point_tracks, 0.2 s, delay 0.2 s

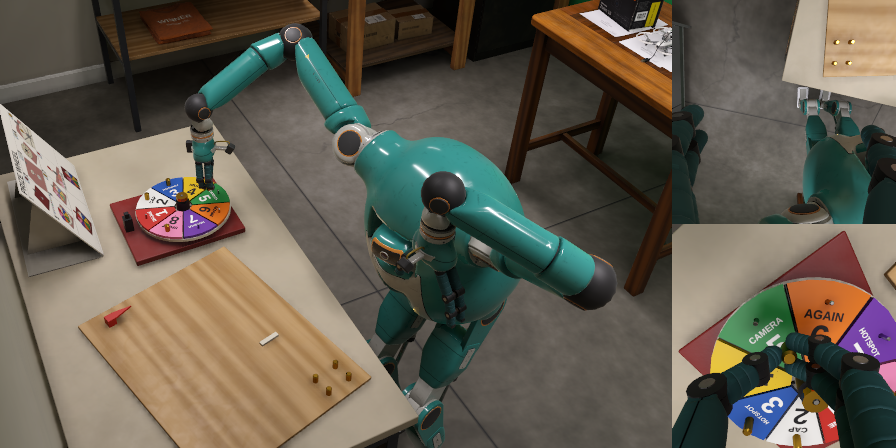R -349 -113 2093, 0 78 62, -5 62 -78, 1, tips 0 -9 145, 12 10 147, -12 7 146. L 167 125 1392, -3 74 67, -61 -54 58, 126, tips 0 75 145, 12 -74 147, -12 -74 147. Base. Camera 1426, 3 -75 -67
0: (202.8, 144.8, 2.018)
1: (208.2, 179.6, 2.101)
2: (206.8, 184.0, 2.085)
3: (0.000, -0.009, 0.145)
4: (0.012, 0.010, 0.147)
5: (-0.012, 0.007, 0.146)
10: (434.1, 243.7, 1.312)
11: (400.0, 268.4, 1.434)
12: (454.6, 316.0, 1.350)
13: (0.000, 0.075, 0.145)
14: (0.012, -0.074, 0.147)
15: (-0.012, -0.074, 0.147)
base: (0.000, 0.000, 0.000)

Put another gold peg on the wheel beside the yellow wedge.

0: (190.1, 129.7, 2.072)
1: (196.2, 164.1, 2.156)
2: (193.4, 168.1, 2.140)
3: (0.000, -0.005, 0.144)
4: (0.012, 0.006, 0.146)
5: (-0.012, 0.005, 0.145)
10: (434.0, 243.6, 1.312)
11: (399.9, 268.3, 1.434)
12: (454.6, 315.9, 1.350)
